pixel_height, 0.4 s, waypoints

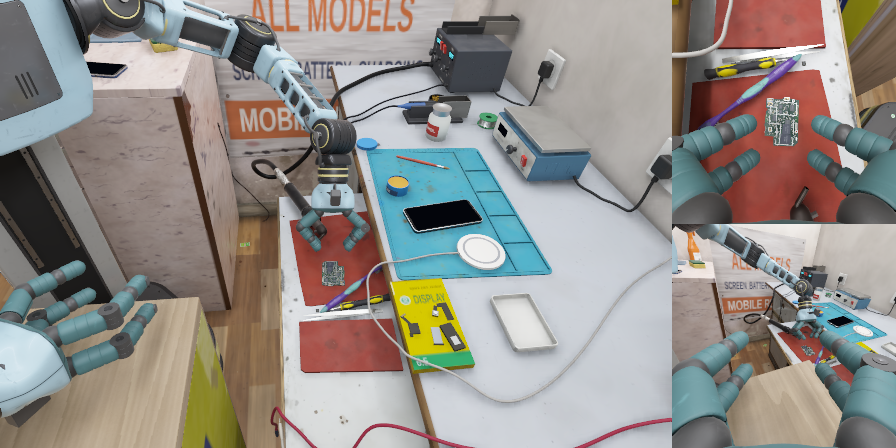R -227 352 264, 34 21 92, 94 -13 -32, 66, tips 19 -41 131, 19 42 131, -19 41 131, -19 -41 131. L 14 586 554, 2 83 -56, -100 0 -4, 44, tips 18 30 114, 19 -30 114, -19 -30 114, -19 30 114. Camera 637, 3 68 73, 100 -4 0

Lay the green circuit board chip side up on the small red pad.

R107292285500500500499t500500500i500500500m500500500r500500500 L332273016500502500501t500500500i500500500m500499499r500501500
